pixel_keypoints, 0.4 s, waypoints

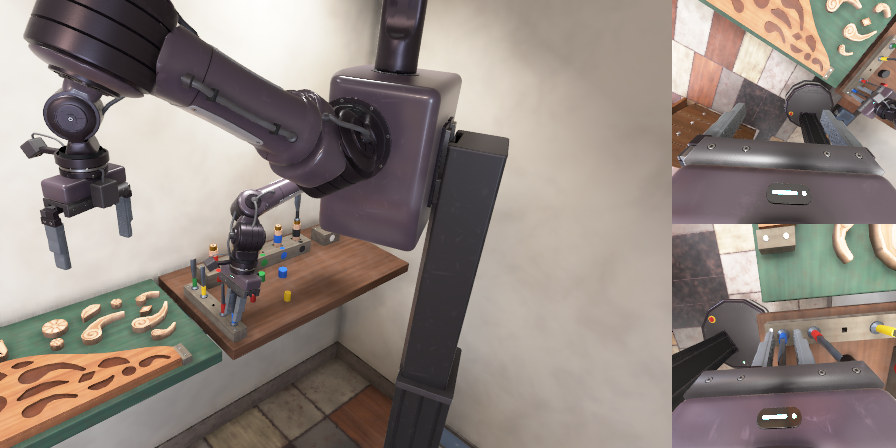R -258 224 1109, -24 93 28, -70 -37 62, 27. L -383 32 704, -9 90 43, 36 -37 86, 110. Base. Camera 765, 9 -90 -43

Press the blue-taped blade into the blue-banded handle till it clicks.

R406571503399638511395631496 L250422500292505500225555500 B500500500
